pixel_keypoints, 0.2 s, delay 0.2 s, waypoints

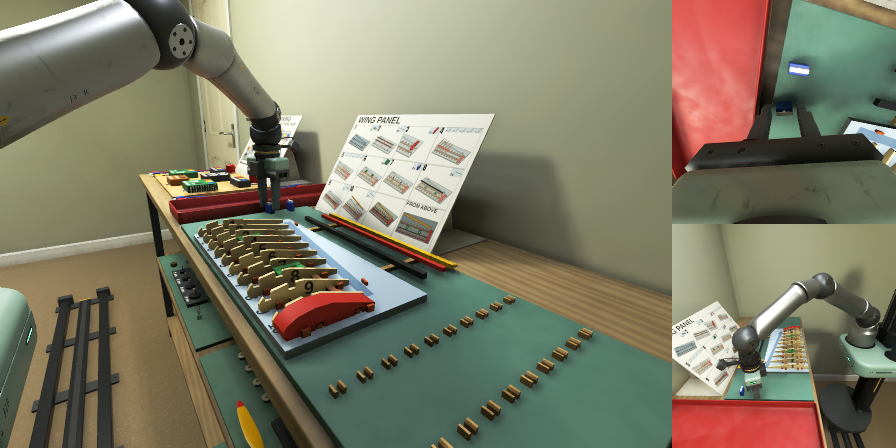R -175 -54 866, -1 95 30, 79 19 -59, 36. Camera 250, 1 -95 -30

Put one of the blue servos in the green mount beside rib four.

R431399500430466487435468512
